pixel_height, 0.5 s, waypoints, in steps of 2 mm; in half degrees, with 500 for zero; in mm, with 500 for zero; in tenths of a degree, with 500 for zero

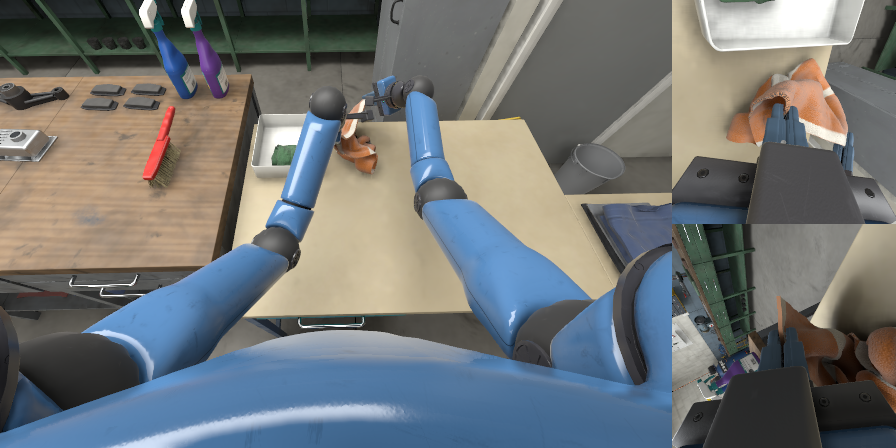R 104 557 767, -47 57 67, 33 82 -47, 7. L -4 553 603, 6 84 54, 9 -54 83, 4. Base. Camera 1495, 0 88 48, 100 0 0

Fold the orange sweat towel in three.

R369084494500500500498 L334120495499500500498 B500500500
